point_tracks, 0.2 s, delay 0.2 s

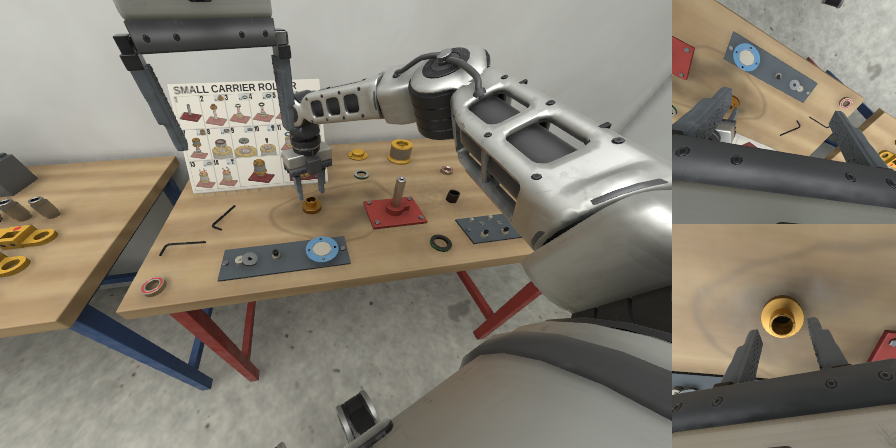R -68 -89 610, 1 72 69, 87 -35 35, 52. L -115 -112 259, 0 71 70, -89 32 -32, 110. Base. Camera 422, 0 -71 -70
0: (305.6, 148.6, 0.527)
1: (297.7, 194.4, 0.597)
2: (321.8, 186.6, 0.622)
10: (188.2, -30.1, 0.175)
11: (172.5, 136.8, 0.238)
12: (289.6, 116.9, 0.280)
base: (0.000, 0.000, 0.000)

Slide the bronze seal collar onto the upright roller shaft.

0: (305.7, 152.3, 0.533)
1: (297.8, 197.2, 0.604)
2: (321.6, 189.3, 0.629)
10: (188.2, -30.3, 0.175)
11: (172.5, 136.8, 0.238)
12: (289.7, 116.8, 0.280)
